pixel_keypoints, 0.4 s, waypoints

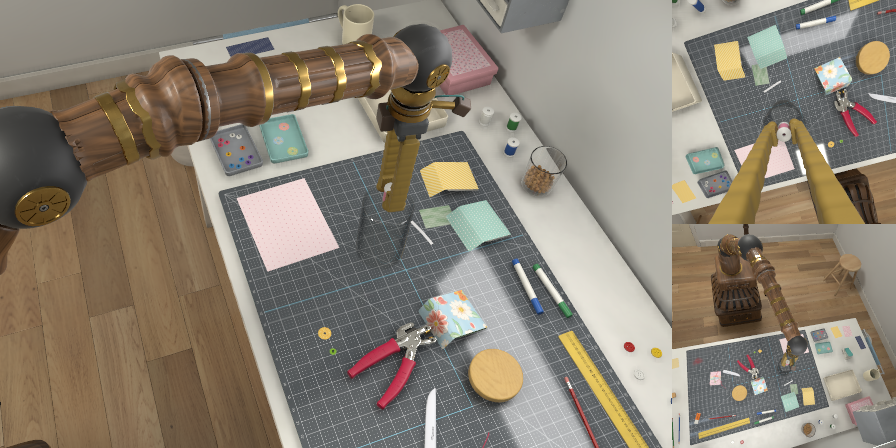R 103 -60 1211, -6 57 82, 20 81 -55, 23. Camera 1167, 5 -57 -82

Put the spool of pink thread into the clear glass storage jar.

R555440571545484563550507567
